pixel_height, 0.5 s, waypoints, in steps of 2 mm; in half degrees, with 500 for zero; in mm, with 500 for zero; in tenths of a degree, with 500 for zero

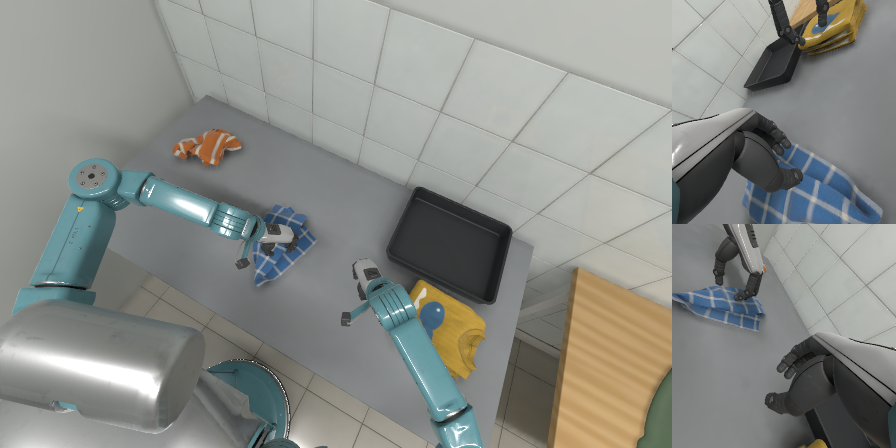R 119 759 235, 0 100 0, -14 0 99, 34, tips 15 22 124, 21 71 125, 4 72 125. L -99 805 344, -6 100 -3, -92 -7 -39, 33, tips 15 -22 124, 21 -71 125, 4 -71 125. Base. Camera 1692, 6 88 47, 100 -7 0

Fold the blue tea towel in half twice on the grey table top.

R359284466500500500499t500499500i500500500m500501500 L298234433501499499499t500500500i500500500m500500500 B500500500
